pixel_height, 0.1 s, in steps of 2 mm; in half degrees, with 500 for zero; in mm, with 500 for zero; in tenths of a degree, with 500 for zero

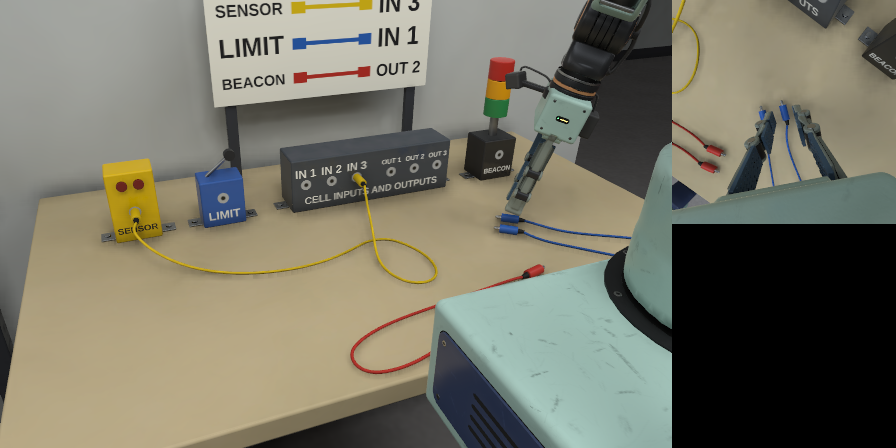R 296 401 823, -25 97 8, 31 0 95, 32. Base. Camera 1250, 0 48 88, 100 0 0

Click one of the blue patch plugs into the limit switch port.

R515205416500500500500 B500500500
